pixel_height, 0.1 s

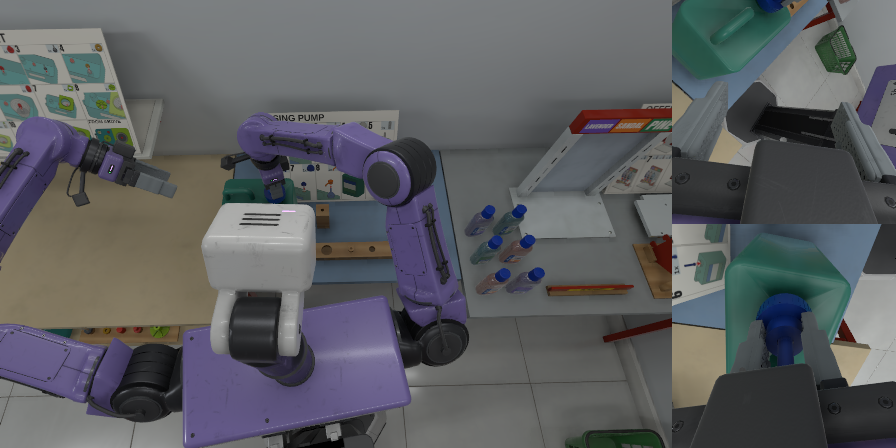R -160 823 506, 0 100 0, 36 0 -93, 31. L -368 685 434, 74 67 -1, 49 -55 -67, 94. Base. Camera 1096, 0 90 44, 100 0 0

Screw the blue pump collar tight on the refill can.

R273187273500503500521 L165182411 B500500500
